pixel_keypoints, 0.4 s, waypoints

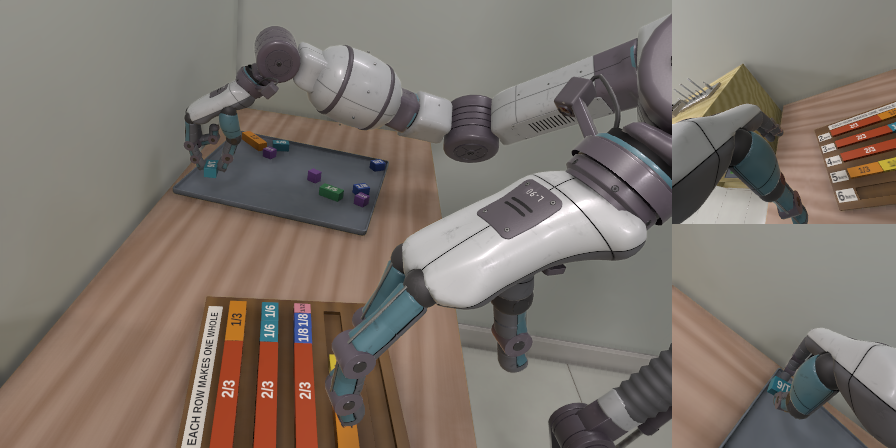R -251 -126 1040, -13 85 52, -99 -10 -8, 9, tips 21 37 153, 24 77 154, 9 56 79. L 74 107 387, -13 85 52, 94 -6 33, 119, tips 22 14 152, 30 -130 154, 6 -130 154. Base. Camera 543, 13 -85 -51

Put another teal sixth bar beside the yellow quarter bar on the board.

R391342437395430445386432437t501501499i500499499m500500503 L640513500 B500500500
